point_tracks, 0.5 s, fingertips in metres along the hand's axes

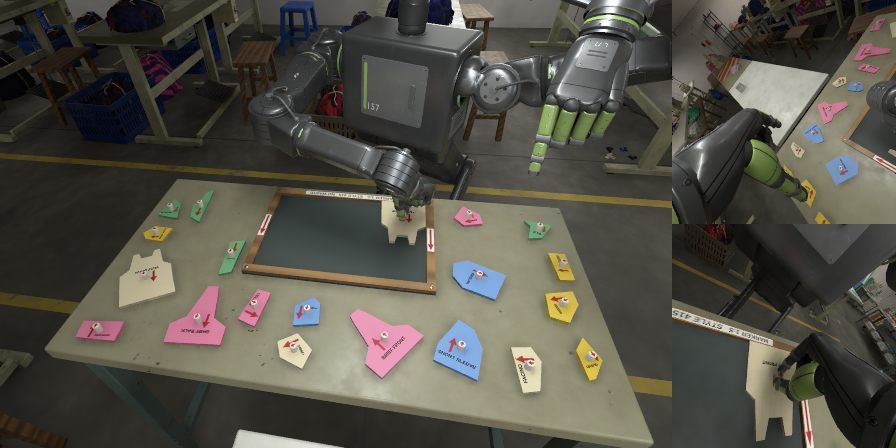R 158 -26 861, 6 69 72, 51 -64 57, 1, tips 15 35 125, 16 57 126, 7 45 65, -10 42 58, -22 41 52. L 288 -106 514, 3 73 69, 55 -59 59, 72, tips 15 12 123, 16 -105 124, 6 -44 74, -10 -40 66, -22 -39 60. Base. Camera 608, -3 -73 -69
0: (407.7, 170.3, 0.775)
1: (401.8, 214.4, 0.855)
2: (405.4, 208.8, 0.867)
3 thumb: (0.015, 0.035, 0.125)
4 index: (0.016, 0.057, 0.126)
5 middle: (0.007, 0.045, 0.065)
6 ring: (-0.010, 0.042, 0.058)
7 little: (-0.022, 0.041, 0.052)
10: (581.2, 56.1, 0.432)
11: (551.3, 131.4, 0.542)
12: (536.9, 162.6, 0.487)
13 thumb: (0.015, 0.012, 0.123)
14 index: (0.016, -0.105, 0.124)
15 middle: (0.006, -0.044, 0.074)
16 ring: (-0.010, -0.040, 0.066)
17 little: (-0.022, -0.039, 0.060)
base: (0.000, 0.000, 0.000)

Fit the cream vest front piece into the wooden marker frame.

0: (407.8, 170.3, 0.775)
1: (401.9, 214.3, 0.856)
2: (405.5, 208.9, 0.867)
3 thumb: (0.016, 0.044, 0.122)
4 index: (0.017, 0.049, 0.123)
6 ring: (-0.011, 0.042, 0.057)
7 little: (-0.021, 0.041, 0.052)
10: (584.2, 70.0, 0.439)
11: (563.1, 139.2, 0.547)
12: (542.1, 172.5, 0.500)
14 index: (0.016, -0.106, 0.124)
17 little: (-0.021, -0.039, 0.060)
